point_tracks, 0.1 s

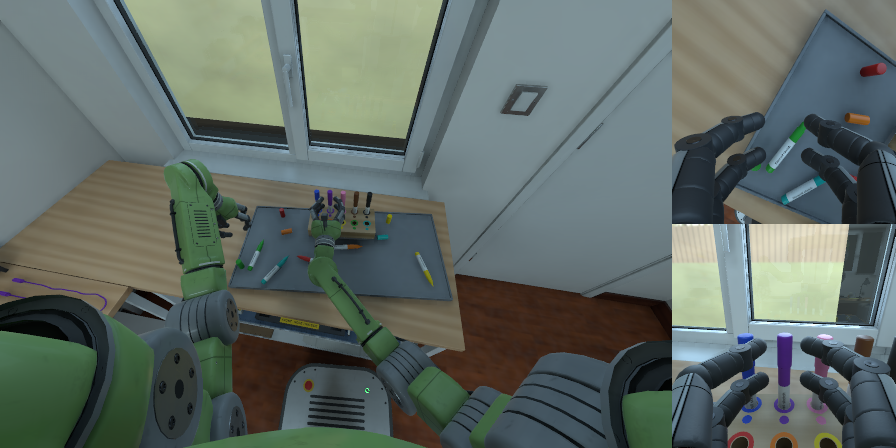R -25 -70 789, 5 -80 60, 100 2 -6, 30, tips 18 -23 147, 18 23 147, -18 23 147, -18 -23 147. L -323 7 741, 1 42 91, 90 -40 17, 35, tips 18 25 147, 18 -25 147, -18 -25 147, -18 25 147. Base. Camera 734, 0 -60 -80
0: (325.0, 231.4, 0.717)
1: (320.6, 202.6, 0.791)
2: (335.1, 202.8, 0.788)
3: (0.018, -0.023, 0.147)
4: (0.018, 0.023, 0.147)
5: (-0.018, 0.023, 0.147)
6: (-0.018, -0.023, 0.147)
10: (216.6, 207.3, 0.632)
11: (242.7, 221.8, 0.745)
12: (226.2, 228.6, 0.736)
13: (0.018, 0.025, 0.147)
14: (0.018, -0.025, 0.147)
15: (-0.018, -0.025, 0.147)
16: (-0.018, 0.025, 0.147)
base: (0.000, 0.000, 0.000)

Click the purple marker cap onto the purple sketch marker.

0: (325.0, 231.5, 0.718)
1: (320.6, 202.7, 0.791)
2: (335.1, 202.9, 0.788)
10: (216.6, 207.4, 0.632)
11: (242.8, 221.9, 0.746)
12: (226.2, 228.8, 0.736)
15: (-0.018, -0.026, 0.146)
